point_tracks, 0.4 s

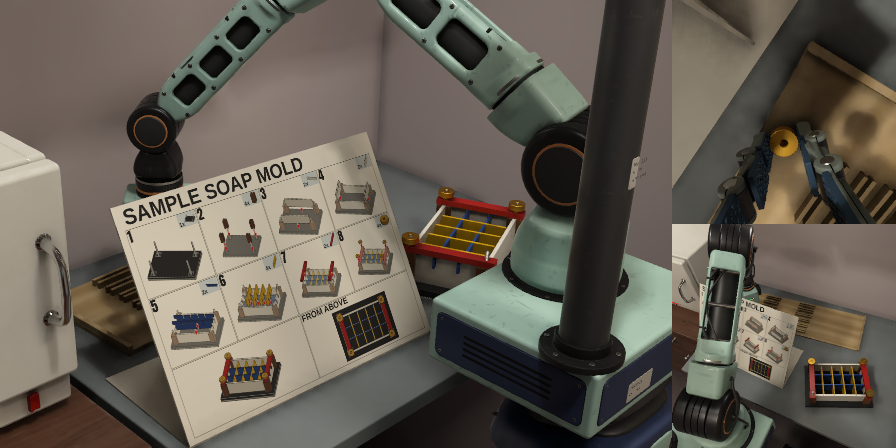R -242 120 1500, -2 90 43, -100 0 -7, 26. Base. Camera 796, 3 -90 -43
0: (161.1, 231.4, 1.449)
1: (181.5, 306.9, 1.502)
2: (148.6, 307.2, 1.499)
base: (0.000, 0.000, 0.000)

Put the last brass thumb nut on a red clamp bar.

0: (161.4, 231.2, 1.449)
1: (177.6, 306.7, 1.502)
2: (152.9, 306.9, 1.499)
